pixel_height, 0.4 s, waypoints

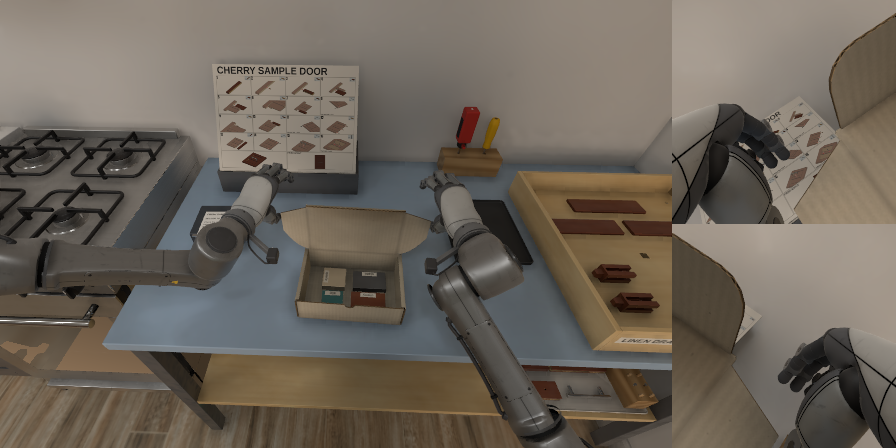R 207 477 540, -10 67 73, -8 -74 67, 73, tips 11 6 134, 25 95 135, 7 96 135, -11 96 131. L -121 476 566, 22 68 70, -19 74 -65, 72, tips 11 -6 134, 25 -95 135, 6 -96 135, -12 -96 131. Base. Camera 670, 0 70 71, 100 0 0

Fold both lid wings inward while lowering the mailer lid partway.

R423208194t500500500i500500500m500501500r500501500 L286201194500500500499t500500500i500500500m500500500r500500500 B500500500
